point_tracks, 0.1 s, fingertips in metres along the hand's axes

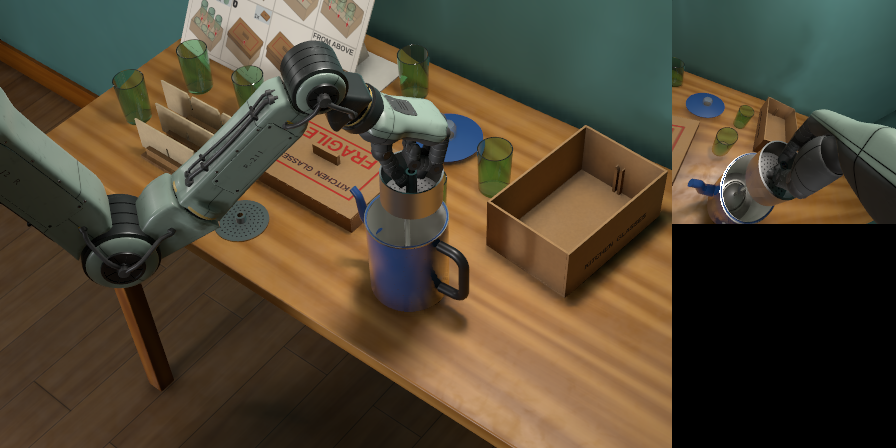R 104 -71 1497, 10 68 72, 93 -32 17, 1, tips 19 43 148, 22 71 149, 8 54 76, -14 51 68. Base. Camera 1295, -9 -68 -73
0: (405.5, 106.1, 1.410)
1: (403.0, 174.0, 1.495)
2: (416.6, 169.5, 1.499)
3 thumb: (0.019, 0.043, 0.148)
4 index: (0.022, 0.071, 0.149)
5 middle: (0.008, 0.054, 0.076)
6 ring: (-0.014, 0.051, 0.068)
base: (0.000, 0.000, 0.000)

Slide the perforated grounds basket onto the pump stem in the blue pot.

0: (400.6, 111.3, 1.425)
1: (398.0, 178.1, 1.510)
2: (411.1, 173.7, 1.514)
3 thumb: (0.023, 0.059, 0.143)
4 index: (0.024, 0.055, 0.145)
5 middle: (0.008, 0.053, 0.077)
